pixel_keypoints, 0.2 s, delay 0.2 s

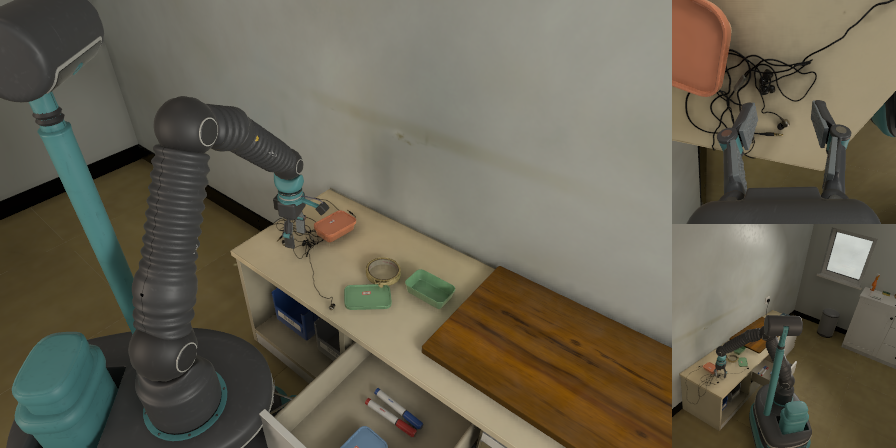R -113 34 1338, 4 79 61, -37 58 -73, 60. Camera 1282, -4 -79 -61

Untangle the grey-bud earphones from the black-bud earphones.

R460461492469511475459518509
